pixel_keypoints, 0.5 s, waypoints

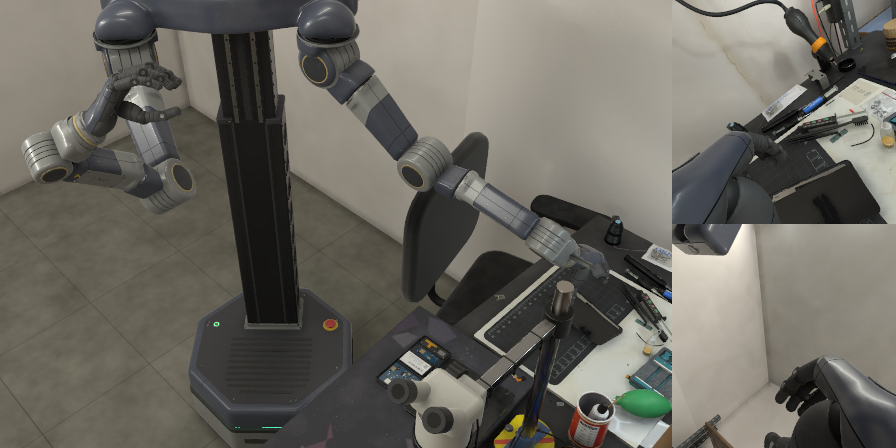R -263 -204 1209, 100 7 -3, 6 -93 -36, 31, tips 15 24 124, 22 70 125, 4 69 125, -13 70 122, -28 72 109. L 548 142 1650, 15 77 62, -79 47 -39, 87, tips 15 4 125, 24 -98 125, 6 -98 125, -10 -40 66, -21 -39 60. Camera 2074, -2 -75 -66

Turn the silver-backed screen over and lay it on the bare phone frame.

R262288491335319491334273491t500500500r500499500l500500500 L751526493733605494763571493i500500500m500500500r500500500l500500500
